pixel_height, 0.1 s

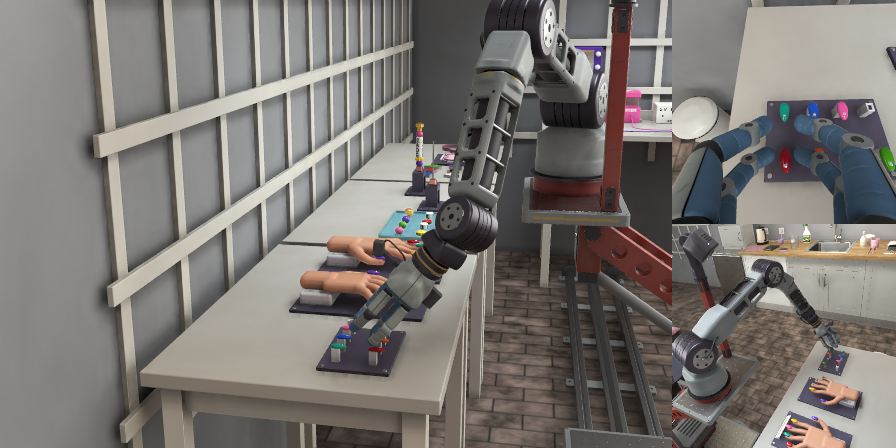R 44 532 1305, -63 76 15, 23 0 97, 21, tips 18 -18 146, 18 18 146, -18 18 146, -18 -18 147. Camera 606, 0 26 97, 100 2 0

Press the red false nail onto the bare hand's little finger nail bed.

R366327073500500500500t500499500i500500500m500501501r500500500
